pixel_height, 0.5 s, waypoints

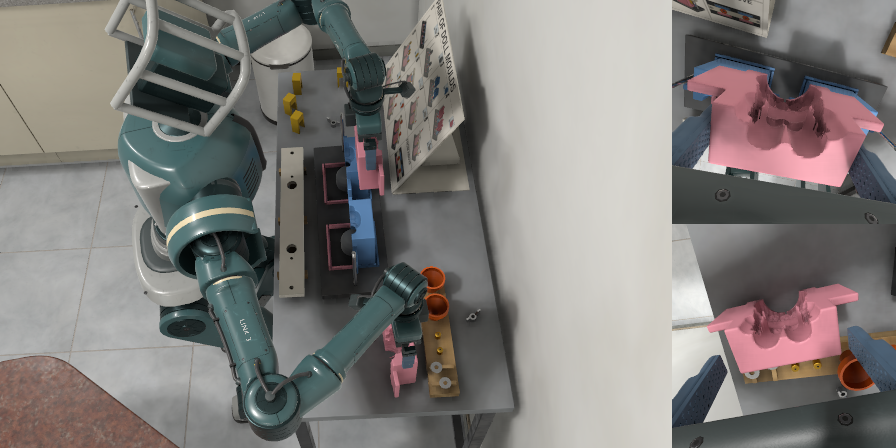R 65 1238 546, 0 100 0, -14 0 99, 110. L 11 1112 929, 1 100 0, 8 0 -100, 104. Base. Camera 1378, -4 84 55, 100 5 0

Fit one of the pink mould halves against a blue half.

R400333139500500500500 L324120258500498501490 B500499500
